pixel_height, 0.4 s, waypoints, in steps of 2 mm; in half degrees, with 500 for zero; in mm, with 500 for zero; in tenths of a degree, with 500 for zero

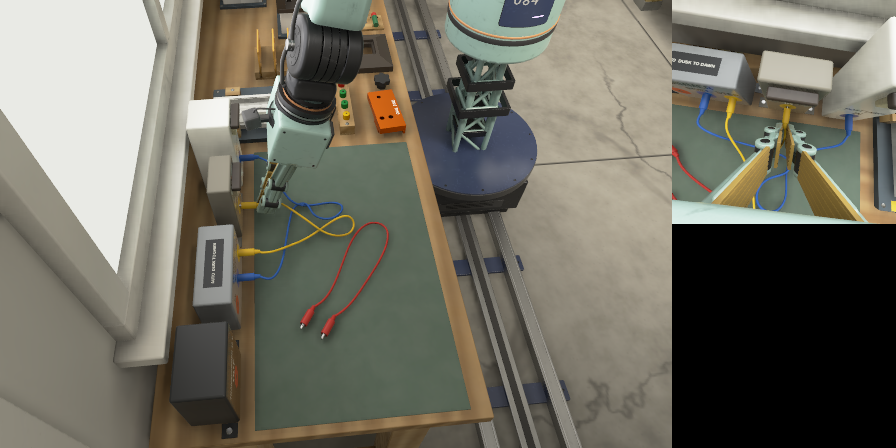R -128 752 587, -33 94 -3, -11 0 99, 7. Base. Camera 1546, 0 82 58, 100 0 0

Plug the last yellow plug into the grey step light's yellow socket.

R259200397500501500493 B500500500
